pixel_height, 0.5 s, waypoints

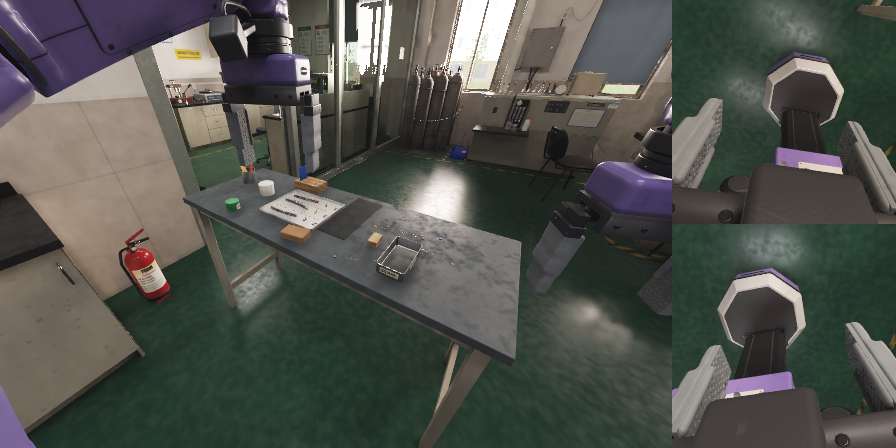R 274 190 175, 0 100 0, 96 0 -27, 94. L -84 109 343, 0 100 0, 96 0 -27, 94. Base. Camera 533, 0 54 84, 100 0 0

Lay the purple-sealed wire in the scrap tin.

R595284343500500500500 L279158424500500500500 B586492397
